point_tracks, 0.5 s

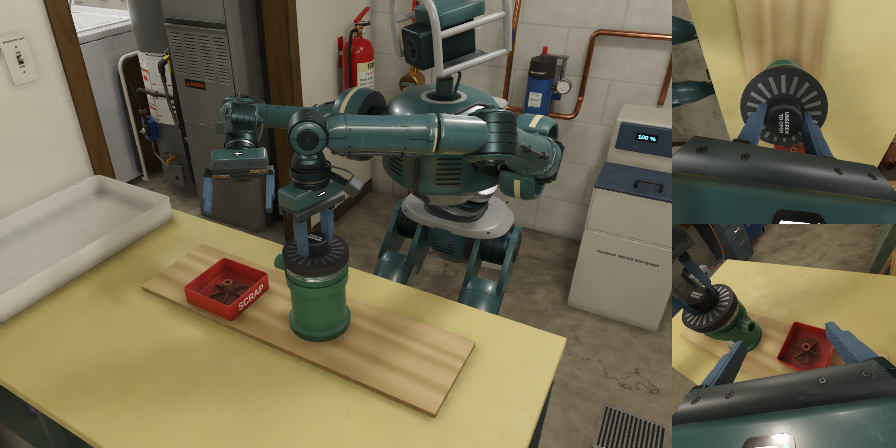R -193 -34 1090, 3 92 -40, -100 4 1, 110. L -37 34 981, 4 86 51, -72 37 -58, 46. Base. Camera 730, -4 -85 -52
0: (239.6, 153.1, 1.138)
1: (270.4, 204.4, 1.090)
2: (204.7, 207.0, 1.091)
10: (310.2, 181.3, 0.920)
11: (300.2, 249.6, 0.962)
12: (327.8, 234.8, 1.000)
base: (0.000, 0.000, 0.000)

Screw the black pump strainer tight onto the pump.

0: (239.5, 153.1, 1.138)
1: (270.2, 204.3, 1.090)
2: (204.6, 207.0, 1.091)
10: (310.4, 186.9, 0.925)
11: (302.6, 253.3, 0.970)
12: (326.0, 240.5, 1.003)
